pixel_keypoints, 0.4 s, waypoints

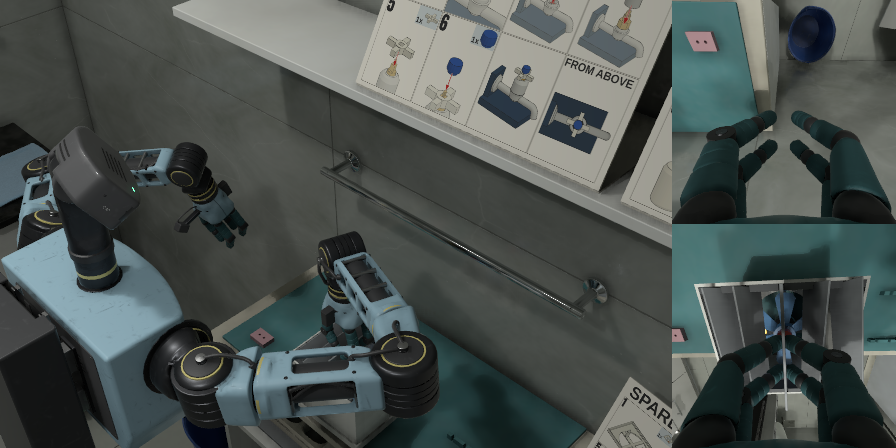R 23 225 1556, 5 79 61, 68 42 -60, 0, tips 18 -7 130, 19 6 131, -19 8 130, -19 -6 130. L -222 20 1795, 29 60 74, -68 -42 60, 14, tips 19 15 131, 19 -15 131, -19 -15 131, -19 15 131. Camera 1264, -5 -80 -60

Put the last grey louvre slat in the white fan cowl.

R510616504508681505517693503t500514493i500477486m500478488r500521488 L372460500391509499398517501t500501500i500500500m500499500r500500500
